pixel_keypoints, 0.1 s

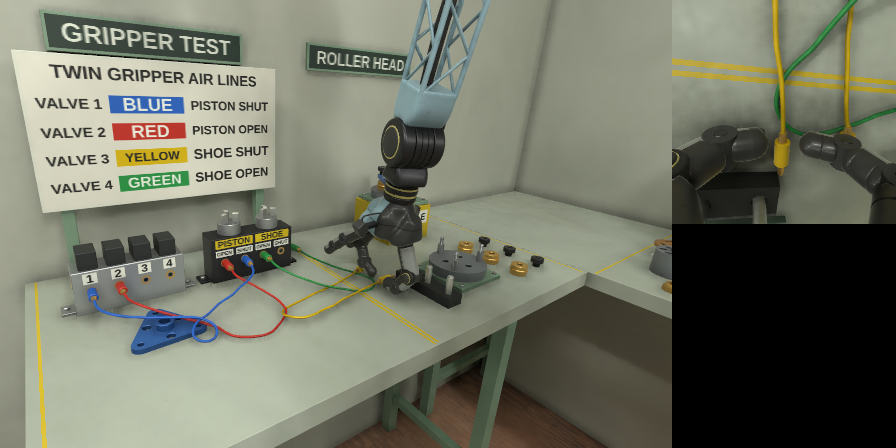R 86 111 796, -15 89 44, -63 -43 65, 25, tips 0 -25 158, 30 125 157, 0 23 160, -30 125 157. Camera 369, 5 -94 -33

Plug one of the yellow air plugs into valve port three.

R555505504551594502533574506t500500500i500500500m500500500r500500500
